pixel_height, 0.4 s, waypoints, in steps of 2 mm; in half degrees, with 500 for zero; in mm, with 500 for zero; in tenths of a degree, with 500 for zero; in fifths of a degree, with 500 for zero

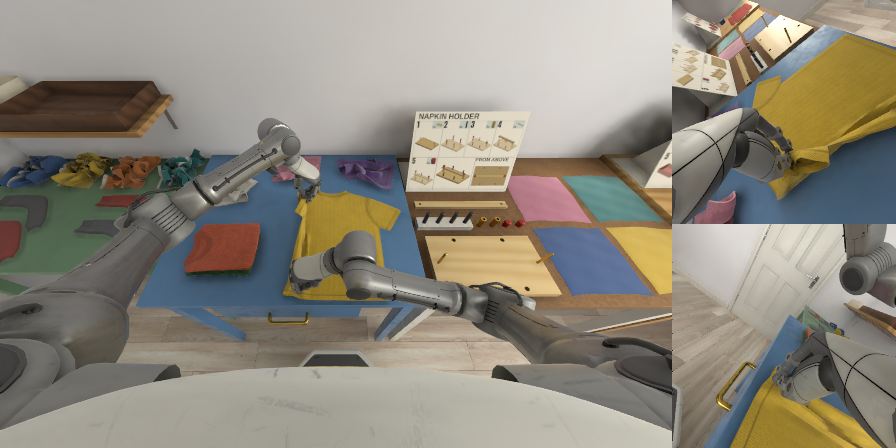R -93 626 228, -19 98 -1, -98 -19 -1, 0, tips 20 58 129, 27 62 137, 6 47 130, -11 51 132. L -110 574 530, -25 97 0, -97 -25 -1, 0, tips 20 -55 130, 28 -63 136, 5 -57 134, -12 -54 131. Base. Head 0 54. Camera 1450, 0 81 58, 100 0 0

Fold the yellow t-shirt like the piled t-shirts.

R304286412500500501500t502524485i492472487m500499498r500504500 L306195439500500501500t503474485i492526488m501510495r500500500 B500500500
